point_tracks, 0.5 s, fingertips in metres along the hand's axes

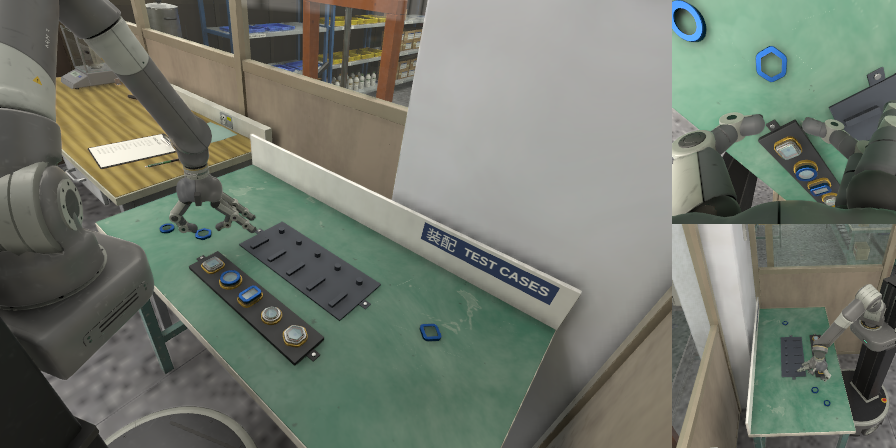R -366 16 1014, -6 81 58, 97 -8 22, 46, tips 0 -36 158, 30 125 157, 0 33 160, -30 124 157. Base. Camera 685, 6 -81 -58
0: (199.6, 192.2, 0.944)
1: (193.7, 229.7, 1.006)
2: (218.3, 227.7, 1.021)
3 thumb: (0.000, -0.036, 0.158)
4 index: (0.030, 0.125, 0.157)
5 middle: (0.000, 0.033, 0.160)
6 ring: (-0.030, 0.124, 0.157)
base: (0.000, 0.000, 0.000)

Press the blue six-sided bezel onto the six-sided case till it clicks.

0: (194.5, 191.0, 1.004)
1: (189.5, 226.3, 1.067)
2: (212.8, 224.5, 1.082)
4 index: (0.030, 0.124, 0.157)
5 middle: (0.000, 0.034, 0.160)
